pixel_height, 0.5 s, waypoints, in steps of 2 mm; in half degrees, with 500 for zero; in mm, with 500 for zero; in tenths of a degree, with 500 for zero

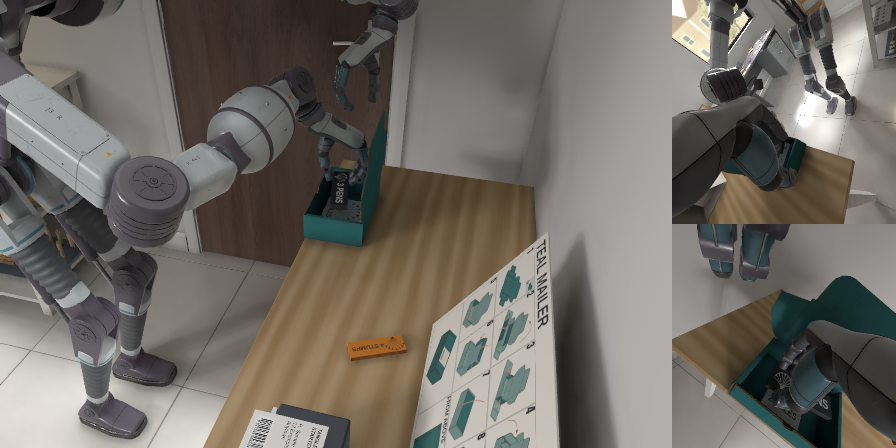R 29 706 1129, 0 100 0, 100 0 -7, 35, tips 21 26 153, 30 80 155, 6 81 154. L 67 579 1281, 10 98 -14, 83 -1 55, 56, tips 21 -20 153, 30 -96 155, 6 -97 155. Base. Camera 1593, 1 60 80, 100 -2 0

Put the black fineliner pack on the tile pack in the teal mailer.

R346190420500500499485t501515497i500490497m500495498 L358098507500500500501t500501501i500500500m500500500
